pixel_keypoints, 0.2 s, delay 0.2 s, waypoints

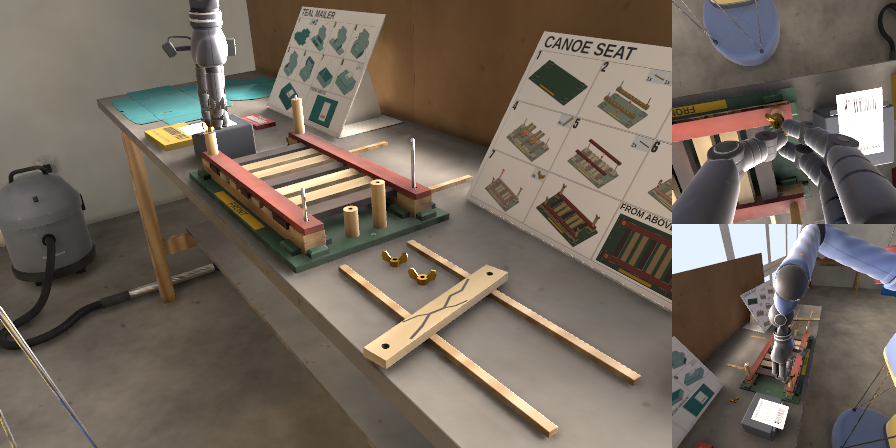R -241 -213 1179, 1 89 45, -29 -43 85, 0, tips 0 -7 175, 15 6 177, -15 3 176. Base. Camera 1244, -8 -90 -43

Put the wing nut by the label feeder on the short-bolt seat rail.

R373253486379346490385341489t500513494i500484492m500490495 B500500500
